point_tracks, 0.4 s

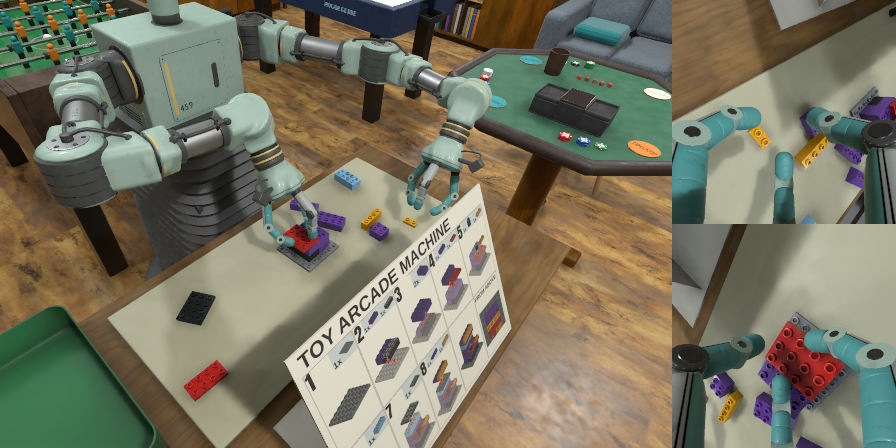R -66 17 808, 38 86 34, -67 0 74, 42, tips 0 -27 145, 27 13 146, -27 12 146. L 189 -44 888, -38 91 18, -42 1 -91, 46, tips 0 31 146, 27 -16 147, -27 -15 146. Base. Camera 656, 5 -72 -69
0: (276.4, 177.6, 0.768)
1: (311.7, 231.8, 0.785)
2: (292.7, 231.4, 0.831)
3: (0.000, -0.027, 0.145)
4: (0.027, 0.013, 0.146)
5: (-0.027, 0.012, 0.146)
10: (444.7, 151.8, 0.866)
11: (417.7, 202.6, 0.858)
12: (424.6, 203.7, 0.918)
13: (0.000, 0.031, 0.146)
14: (0.027, -0.016, 0.147)
15: (-0.027, -0.015, 0.146)
base: (0.000, 0.000, 0.000)

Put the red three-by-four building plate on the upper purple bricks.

0: (277.1, 177.7, 0.767)
1: (315.3, 232.1, 0.778)
2: (290.7, 231.5, 0.837)
3: (0.000, -0.037, 0.146)
4: (0.033, 0.020, 0.147)
5: (-0.033, 0.019, 0.146)
10: (444.7, 151.9, 0.865)
11: (417.7, 202.7, 0.857)
12: (424.6, 203.8, 0.917)
13: (0.000, 0.030, 0.146)
14: (0.027, -0.015, 0.147)
15: (-0.026, -0.016, 0.146)
